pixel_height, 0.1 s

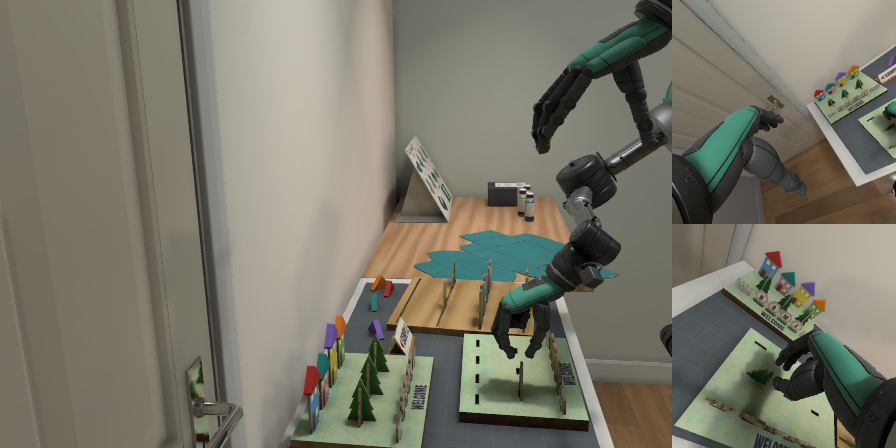R 295 514 1063, -5 100 1, -98 -5 19, 16, tips 15 32 125, 24 63 126, 6 62 125, -10 40 65, -22 40 59. L 296 115 778, 0 100 0, 98 0 -19, 96, tips 15 12 123, 21 -106 124, 4 -106 125, -13 -107 122, -28 -104 102. Base. Camera 621, -1 25 97, 100 4 0

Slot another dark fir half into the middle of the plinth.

R515332118500501499501t500500500i500500500m500500500r500500500l501499501 L594139506 B500500500
